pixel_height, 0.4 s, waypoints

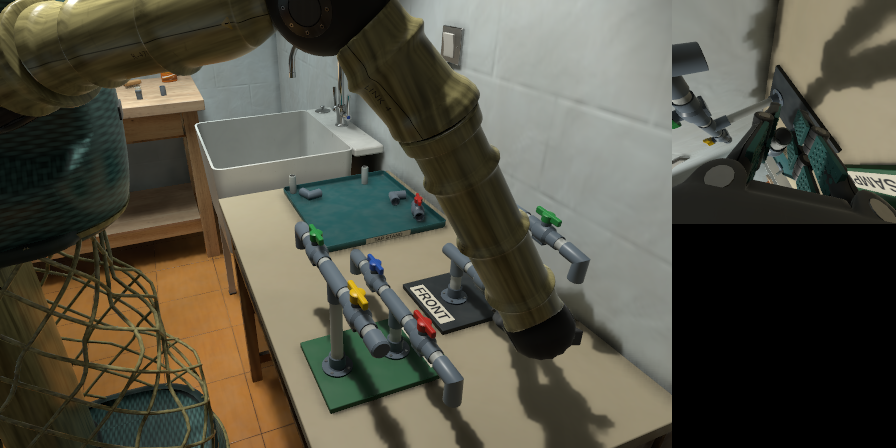R 304 542 677, 21 51 83, -66 70 -27, 21. Base. Camera 653, -1 48 88, 100 2 0

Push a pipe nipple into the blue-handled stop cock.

R511303112499499500479 B500500500
